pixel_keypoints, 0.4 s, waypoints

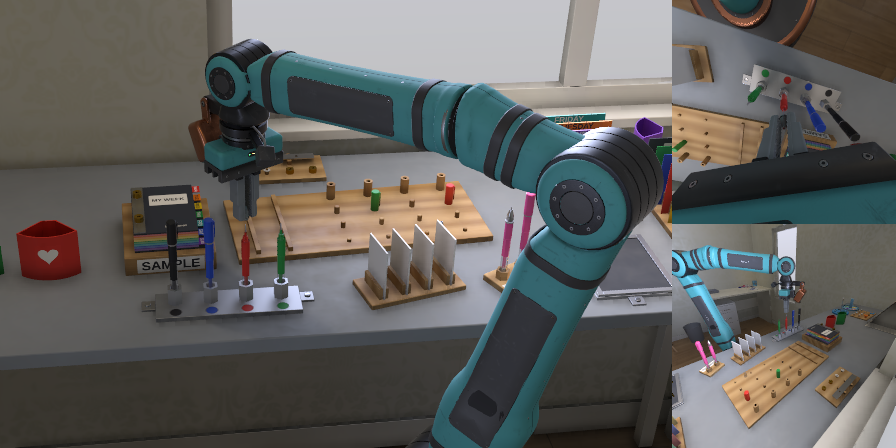R -139 -22 1703, -3 85 52, -78 31 -55, 10. Camera 1047, 3 -85 -52

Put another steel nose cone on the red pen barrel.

R408393506414494504403500507
